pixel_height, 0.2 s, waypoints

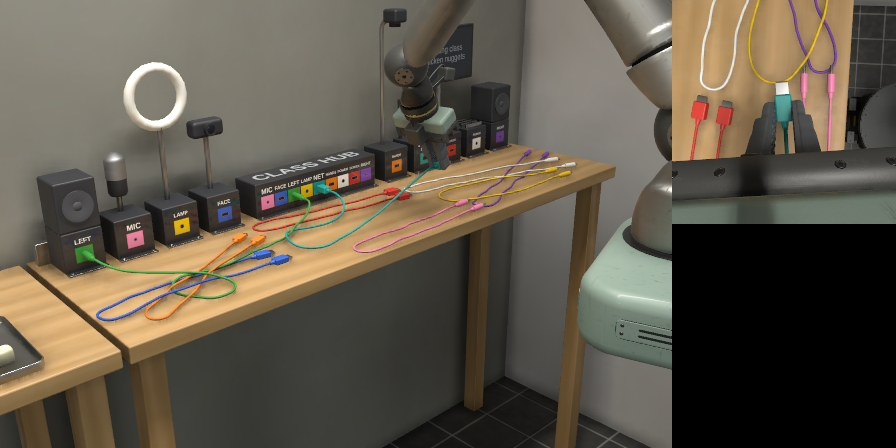R 186 401 1400, 31 88 35, 74 0 -67, 15. Camera 497, -1 35 94, 100 3 0

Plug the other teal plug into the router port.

R442150111500482500485
